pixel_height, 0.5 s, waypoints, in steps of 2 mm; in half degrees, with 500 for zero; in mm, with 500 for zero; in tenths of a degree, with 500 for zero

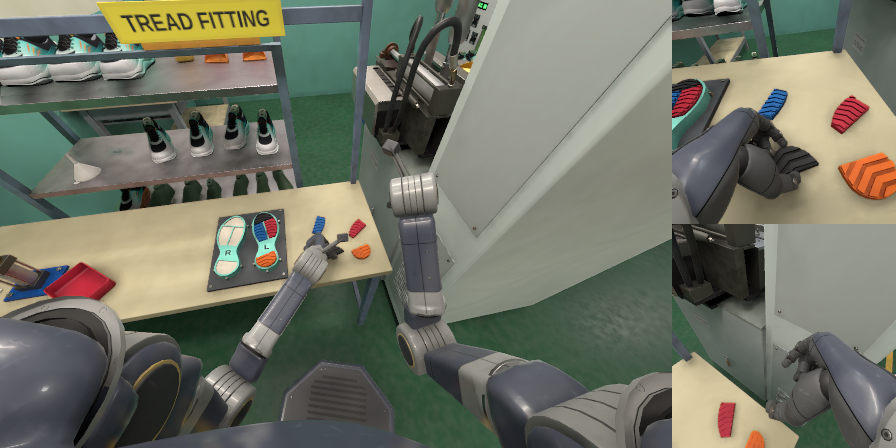R 172 430 414, -23 86 45, 89 1 45, 32, tips 15 14 124, 15 80 126, 6 43 74, -10 40 66, -22 39 59. L -17 669 408, 42 88 23, 47 0 -88, 23, tips 15 -20 124, 15 -73 126, 7 -43 75, -10 -40 66, -21 -39 60. Base. Camera 1505, 0 79 61, 100 0 0

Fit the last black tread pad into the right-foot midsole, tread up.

R400200537500500500499t500500500i500500500m500500499r500500500l500500500 L329245429500500500497t501499500i500503500m500500498r500500500l500500498 B500500500
